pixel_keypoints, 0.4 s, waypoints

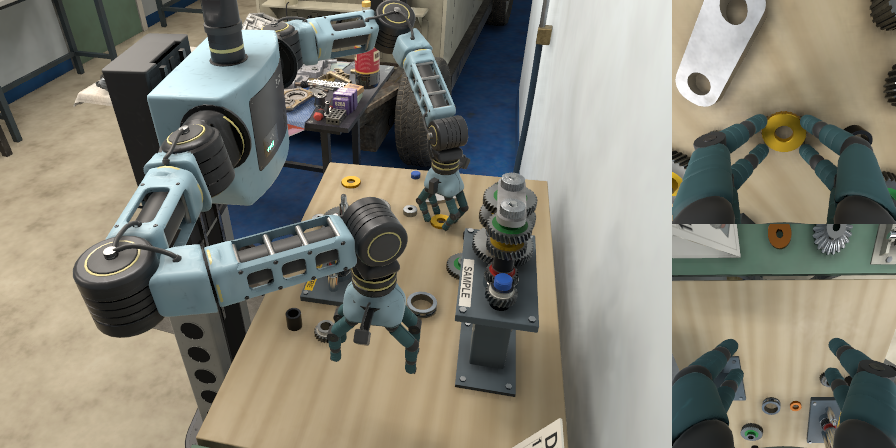R 57 186 853, 5 80 60, -97 -11 22, 94, tips 19 -56 131, 19 55 131, -19 55 132, -19 -55 131. L 247 -16 1355, 5 80 60, 72 39 -58, 33, tips 19 24 131, 19 -25 131, -19 -25 131, -19 25 131. Base. Camera 828, -5 -80 -60

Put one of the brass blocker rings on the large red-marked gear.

R537596501578695500499677500t500500500i500500500m500500500r500499500 L607424500611494502596483498t500494499i500510497m500509498r500491498 B500500500
